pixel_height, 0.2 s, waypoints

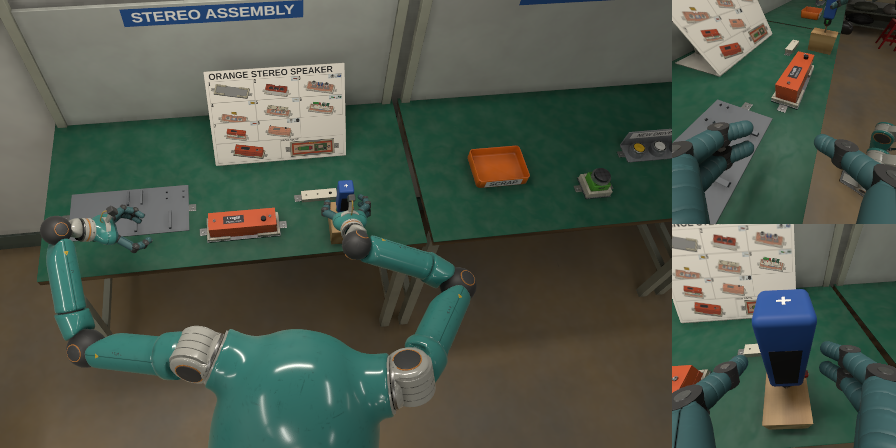R 97 1427 926, -9 51 86, 99 0 11, 76, tips 0 -47 145, 12 46 146, -12 46 146. L -448 1458 843, 73 57 37, 45 -1 -89, 60, tips 0 39 138, 12 -38 139, -12 -38 139. Base. Camera 1591, 4 86 51, 100 -5 0

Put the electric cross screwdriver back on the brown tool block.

R345205175500500500504t500499500i500502500m500502500 L144228133500500500501t500499499i500500500m500500500 B500500500
